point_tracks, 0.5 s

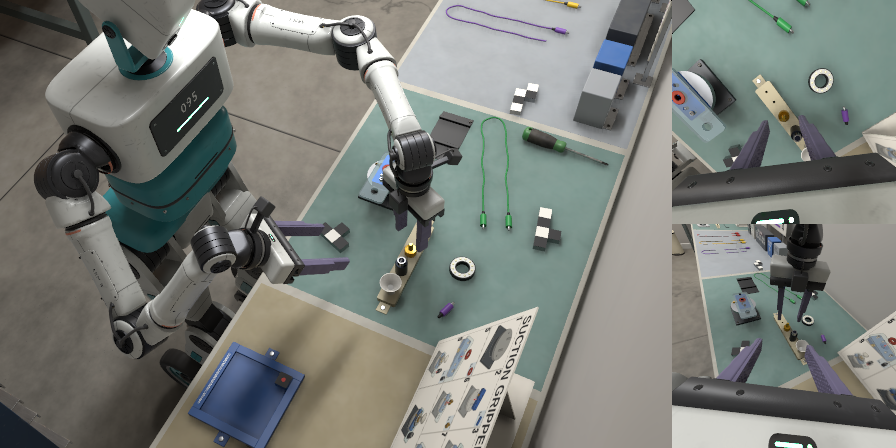R -14 42 1276, 70 1 71, 52 68 -52, 80. L 154 21 1392, 7 57 82, 58 65 -50, 55. Base. Camera 1243, -6 -57 -82
0: (278.7, 246.8, 1.190)
1: (314.1, 227.3, 1.301)
2: (341.7, 264.6, 1.250)
10: (411.7, 198.1, 1.294)
11: (422.3, 245.8, 1.373)
12: (399.1, 221.6, 1.411)
base: (0.000, 0.000, 0.000)

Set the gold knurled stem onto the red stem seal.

10: (411.4, 208.5, 1.324)
11: (419.4, 252.5, 1.406)
12: (400.7, 232.9, 1.437)
